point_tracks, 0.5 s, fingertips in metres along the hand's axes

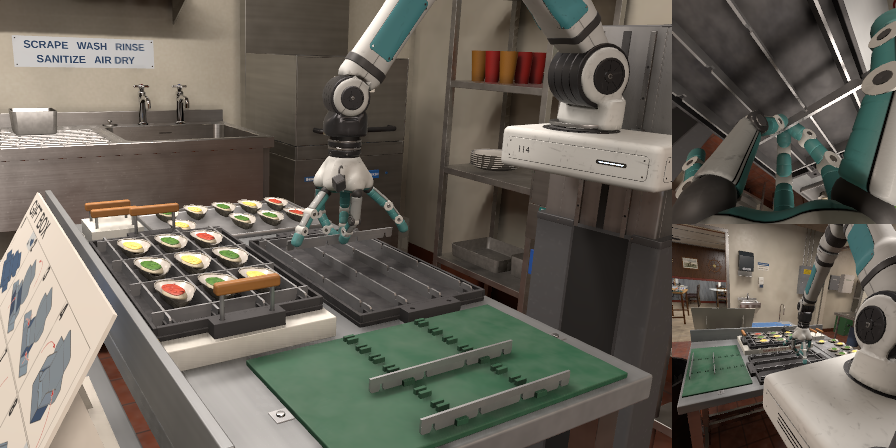R 11 23 1166, -3 97 25, -51 -23 83, 1, tips 0 -5 145, 111 -36 129, 6 8 144, -6 8 143, -111 -36 130. Base. Camera 377, 3 -96 -26
0: (342.8, 170.5, 1.136)
1: (343.8, 236.7, 1.157)
2: (337.9, 233.9, 1.174)
3 thumb: (0.000, -0.005, 0.145)
4 index: (0.111, -0.036, 0.129)
5 middle: (0.006, 0.008, 0.144)
6 ring: (-0.006, 0.008, 0.143)
7 little: (-0.111, -0.036, 0.130)
base: (0.000, 0.000, 0.000)

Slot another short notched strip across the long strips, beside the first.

0: (340.6, 171.8, 1.148)
1: (341.4, 237.0, 1.172)
2: (335.9, 234.2, 1.188)
3 thumb: (0.000, 0.010, 0.134)
4 index: (0.112, -0.037, 0.129)
5 middle: (-0.001, -0.001, 0.137)
6 ring: (0.000, -0.001, 0.137)
7 little: (-0.112, -0.036, 0.129)
